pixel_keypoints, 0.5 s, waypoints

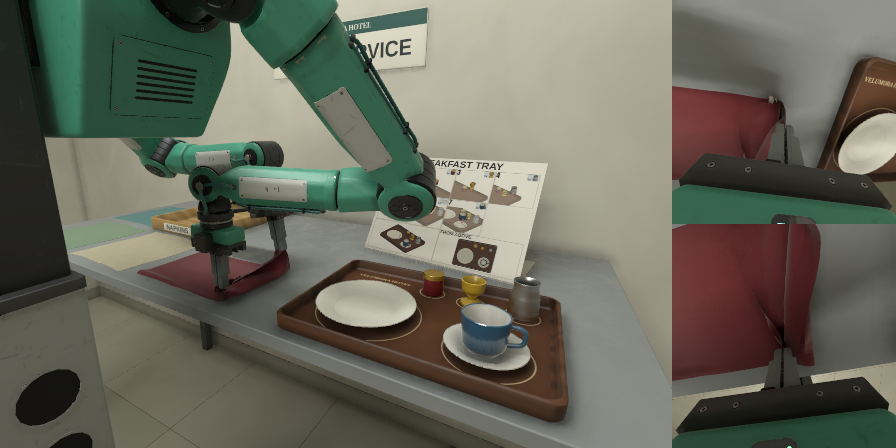R -241 121 736, 0 97 25, 86 13 -50, 2. L -131 50 825, 16 98 14, 85 -7 -53, 2. Base. Camera 335, 0 -97 -25

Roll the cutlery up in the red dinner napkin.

R381502501383582498388584502 L422465539440534530436535525 B500500500
